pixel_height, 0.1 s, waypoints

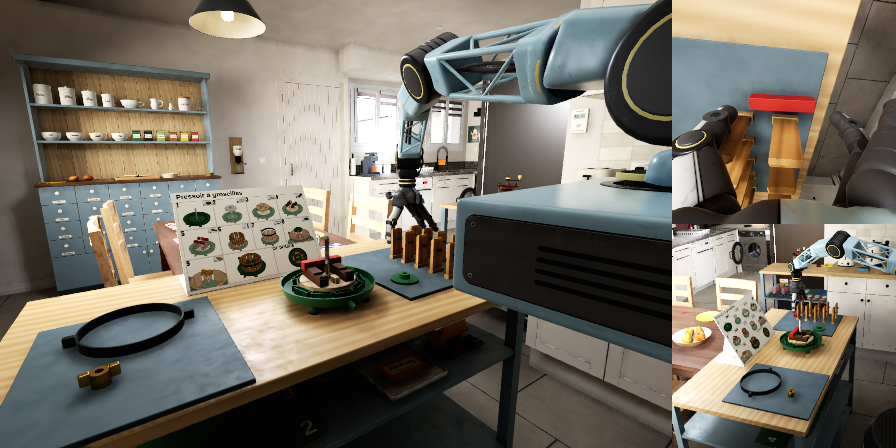R 252 286 1213, 0 100 0, 83 0 56, 129, tips 0 -77 176, 30 125 157, 0 75 178, -30 124 158. Camera 360, 0 19 98, 100 2 0

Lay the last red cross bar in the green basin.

R404239054500500500492t500504499i500499501m500495500r500501500
